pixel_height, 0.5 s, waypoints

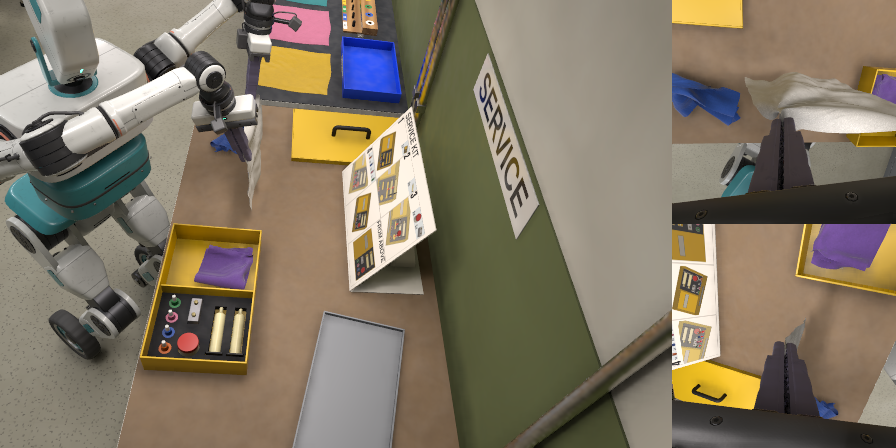R -98 873 905, 28 95 15, -96 28 -1, 2. L -105 846 1098, -8 99 -15, 23 -13 -96, 2. Base. Camera 1131, 10 77 63, 99 -13 0

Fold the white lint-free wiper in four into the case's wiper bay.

R238163259500508500498 L250101285500508500498 B500500544
